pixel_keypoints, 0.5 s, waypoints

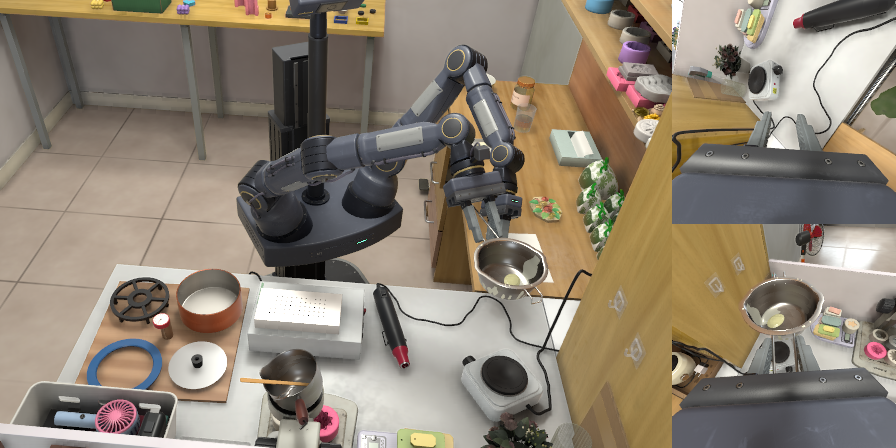R 304 20 1205, 24 95 -21, -95 18 -26, 33. L 390 54 1469, -16 98 -14, -32 8 94, 35. Base. Camera 1165, 3 -76 -65

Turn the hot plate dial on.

R632431500658511498641516501 L664536482650609476651603476
